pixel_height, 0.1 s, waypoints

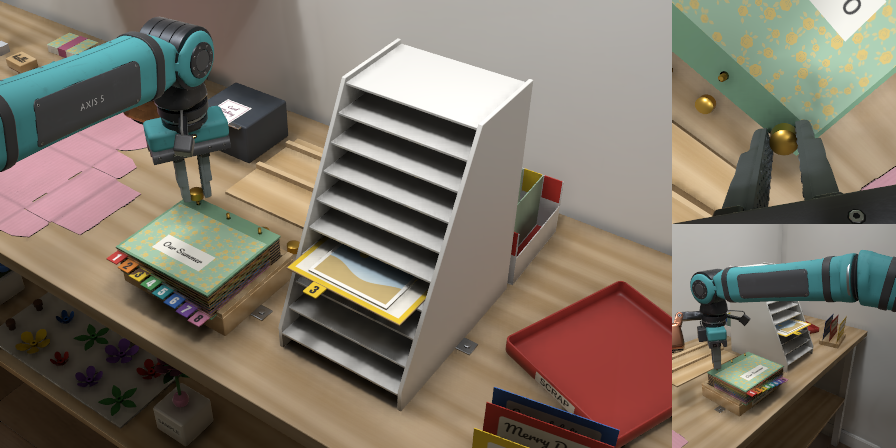R -224 778 1066, 0 100 0, -93 0 -36, 20. Base. Camera 884, -1 62 78, 100 2 0

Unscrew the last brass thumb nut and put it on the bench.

R209174114500522500480 B500500500
